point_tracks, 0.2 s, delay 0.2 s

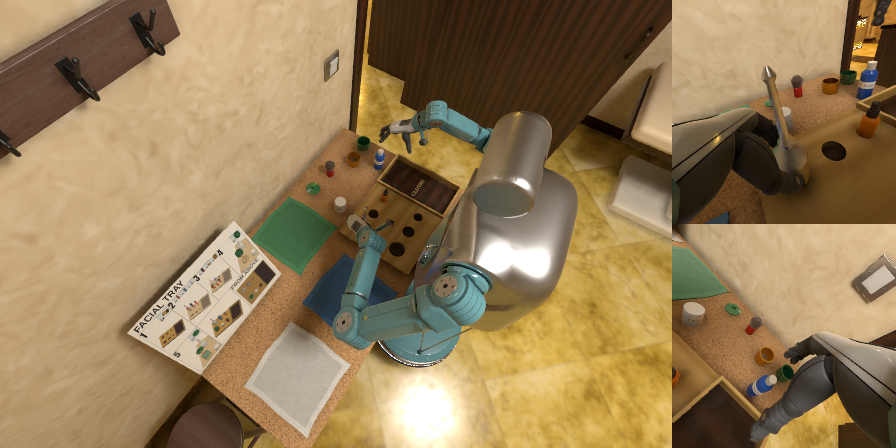R 229 -303 1312, -1 46 89, -88 -43 21, 96, tips 15 -12 123, 21 106 124, 4 106 125. L 102 2 1301, 30 6 95, 78 56 -28, 45, tips 15 -16 124, 21 -76 126, 4 -75 125. Base. Camera 1223, 1 -46 -89
0: (400.3, 121.4, 1.205)
1: (408.5, 149.9, 1.299)
2: (380.9, 138.3, 1.324)
3: (0.015, -0.012, 0.123)
4: (0.021, 0.106, 0.124)
5: (0.004, 0.106, 0.125)
10: (353.9, 221.4, 1.187)
11: (368.6, 228.2, 1.292)
12: (355.0, 218.7, 1.311)
13: (0.015, -0.016, 0.124)
14: (0.021, -0.076, 0.126)
15: (0.004, -0.075, 0.125)
base: (0.000, 0.000, 0.000)

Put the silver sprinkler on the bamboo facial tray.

0: (400.3, 121.4, 1.205)
1: (408.6, 149.9, 1.299)
2: (380.9, 138.4, 1.324)
10: (353.7, 222.6, 1.195)
11: (366.8, 228.2, 1.303)
12: (356.3, 220.9, 1.317)
13: (0.016, -0.041, 0.119)
14: (0.020, -0.059, 0.122)
15: (0.004, -0.067, 0.123)
